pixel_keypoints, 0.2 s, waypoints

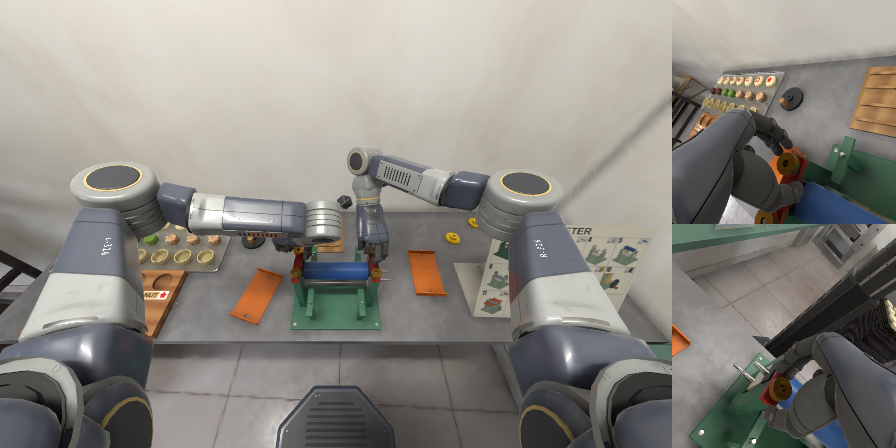R 104 69 614, 0 66 75, 17 74 -65, 40, tips 15 19 124, 23 74 126, 7 74 125, -10 40 66, -22 39 60. L -101 71 613, 0 67 75, 76 48 -43, 40, tips 15 -19 125, 24 -74 126, 7 -74 126, -10 -40 66, -21 -39 60. Base. Head 0 48. Camera 1527, 0 -67 -75

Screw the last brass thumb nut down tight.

R543492500534525496539548505t500500500i500500500m500500500r500500500l500499499 L456493500469545503456529497t500499499i500500500m500500500l500500500 B500500500
